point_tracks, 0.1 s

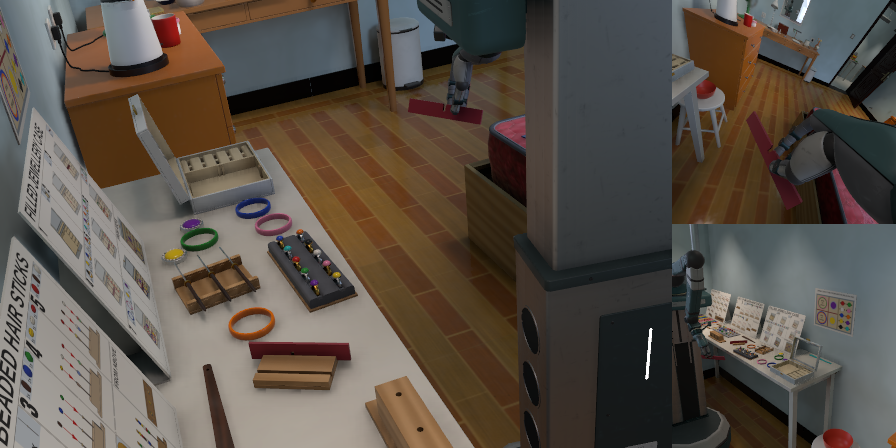R 215 -214 1321, -15 88 46, 4 -46 89, 0, tips 16 37 124, 21 59 125, 3 45 126. Base. Camera 615, -14 -87 -47
0: (469.9, 37.8, 1.266)
1: (454.9, 105.8, 1.312)
2: (453.8, 102.2, 1.330)
3: (0.016, 0.037, 0.124)
4: (0.021, 0.059, 0.125)
5: (0.003, 0.045, 0.126)
base: (0.000, 0.000, 0.000)

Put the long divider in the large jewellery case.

0: (470.1, 37.7, 1.265)
1: (455.1, 105.7, 1.311)
2: (453.9, 102.2, 1.329)
3: (0.014, 0.052, 0.119)
4: (0.021, 0.056, 0.125)
5: (0.006, 0.036, 0.120)
base: (0.009, 0.000, 0.000)
